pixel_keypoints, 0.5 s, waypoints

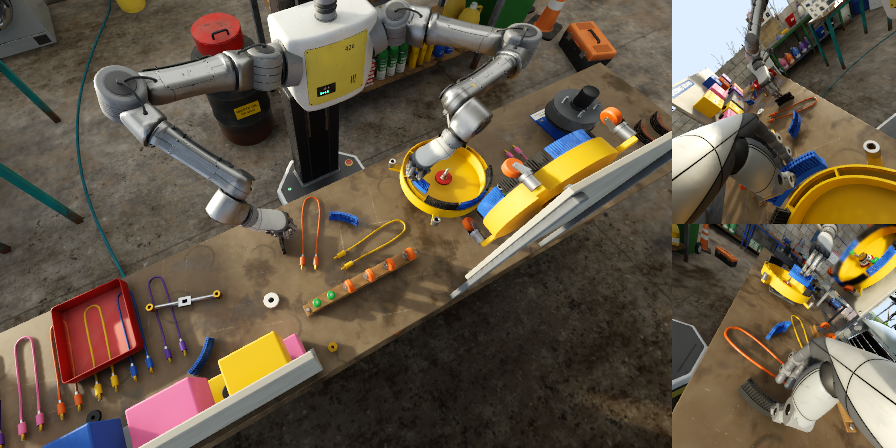R -179 23 1046, 0 44 90, 100 -8 4, 28, tips 15 29 134, 26 73 135, 7 73 135, -11 43 71. L 252 -153 1026, -1 48 88, 91 -36 21, 5, tips 16 -37 134, 26 -59 135, 8 -57 135, -12 -47 60. Base. Camera 1024, 0 -44 -90

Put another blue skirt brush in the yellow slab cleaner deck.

R438490531435516528453513528t500499500r500500499 L594382541582428522578429521t499482493i499506498m498512493r500501500 B500500500
